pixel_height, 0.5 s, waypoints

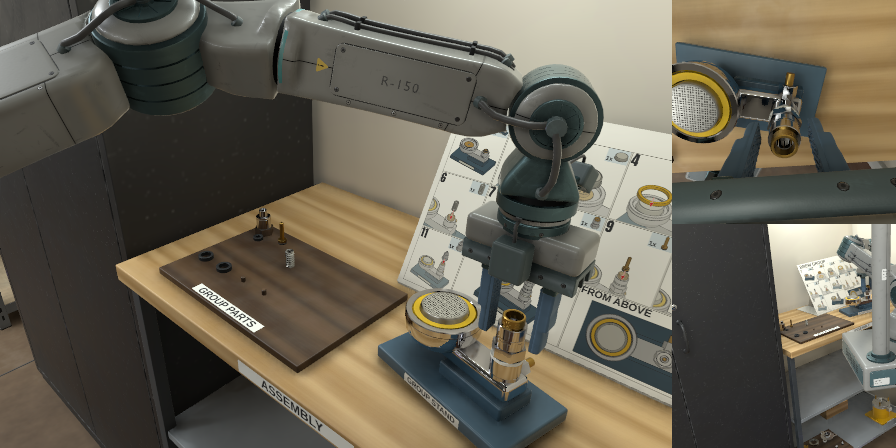R 181 348 450, -1 100 0, 74 0 -68, 45. Camera 468, 0 45 89, 100 0 0

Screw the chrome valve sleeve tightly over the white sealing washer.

R511331116500394500500
